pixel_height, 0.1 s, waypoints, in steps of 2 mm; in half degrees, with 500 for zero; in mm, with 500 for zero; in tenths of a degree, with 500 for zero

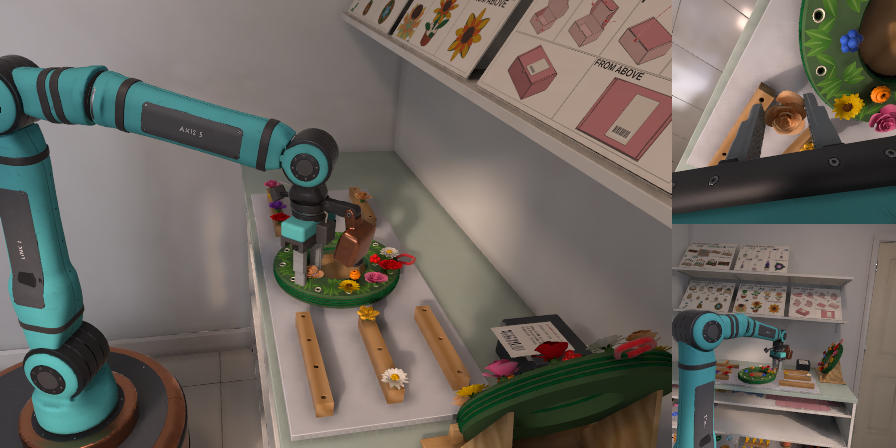R -28 547 858, 0 100 0, 51 0 86, 41. Base. Camera 1499, 2 46 89, 100 -4 0

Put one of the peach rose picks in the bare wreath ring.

R315264470500500500492 B500501500
